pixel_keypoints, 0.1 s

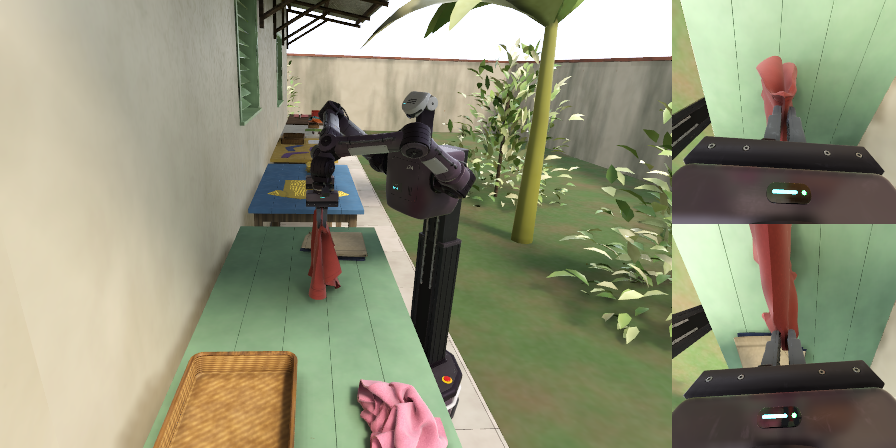R -66 -74 1681, -2 94 35, -100 0 -7, 10. L -51 2 1479, -3 94 35, -100 0 -7, 8. Base. Camera 1625, 3 -94 -35

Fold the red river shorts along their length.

R476427508479470508474470508 L477450509475498509480498509 B500500500
